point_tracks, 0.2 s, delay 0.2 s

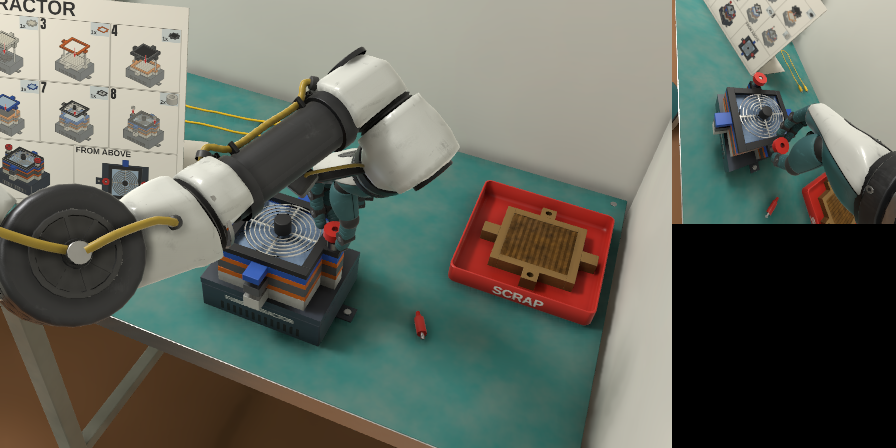R -1 6 850, -6 73 68, -42 -64 64, 26, tips 15 27 125, 24 68 125, 6 67 125, -10 40 66, -21 39 59. Base. Camera 733, 6 -73 -69
0: (341.1, 148.1, 0.768)
1: (342.3, 240.7, 0.836)
2: (326.4, 216.1, 0.865)
3: (0.015, 0.027, 0.125)
4: (0.024, 0.068, 0.125)
5: (0.006, 0.067, 0.125)
6: (-0.010, 0.040, 0.066)
7: (-0.021, 0.039, 0.059)
base: (0.000, 0.000, 0.000)

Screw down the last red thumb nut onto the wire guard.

0: (340.1, 148.3, 0.767)
1: (332.5, 236.0, 0.840)
2: (335.7, 222.0, 0.858)
3: (0.017, 0.049, 0.118)
4: (0.023, 0.058, 0.123)
5: (0.006, 0.057, 0.122)
6: (-0.009, 0.040, 0.061)
7: (-0.020, 0.039, 0.055)
base: (0.000, 0.000, 0.001)
